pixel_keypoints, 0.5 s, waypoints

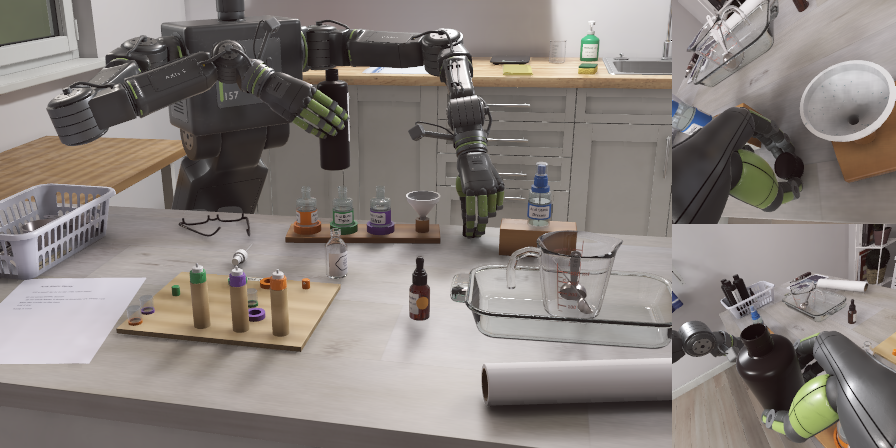R -6 -204 1499, 72 46 51, 45 24 -86, 48, tips 16 16 124, 22 79 126, 4 80 126, -13 76 122, -28 72 109. L 255 6 1489, 3 95 32, -12 -32 94, 28, tips 15 -24 124, 23 -66 126, 7 -68 125, -10 -40 66, -22 -39 60. Base. Camera 512, -3 -95 -32

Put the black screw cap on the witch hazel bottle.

R448287500490336496502341504t504552479i498470492m500481495r501494499l500500500 L633396497629485491634493502t500492498i500508499m500505499r500500499l501500499 B500500500
